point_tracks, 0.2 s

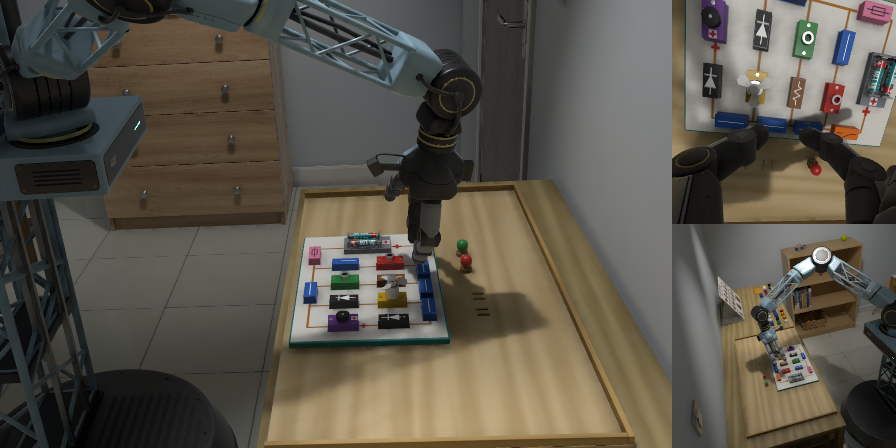R 134 28 1281, -10 84 54, -8 -54 84, 33, tips 0 -29 175, 30 125 157, 0 27 178, -30 124 157. Base. Camera 708, -6 -90 -43
0: (428.6, 176.5, 1.217)
1: (419.2, 248.9, 1.259)
2: (414.0, 230.9, 1.303)
3: (0.000, -0.029, 0.175)
4: (0.030, 0.125, 0.157)
5: (0.000, 0.027, 0.178)
6: (-0.030, 0.124, 0.157)
base: (0.000, 0.000, 0.000)

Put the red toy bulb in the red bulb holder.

0: (446.1, 164.7, 1.254)
1: (439.2, 236.5, 1.292)
2: (441.3, 220.6, 1.337)
4: (0.030, 0.124, 0.157)
6: (-0.030, 0.125, 0.157)
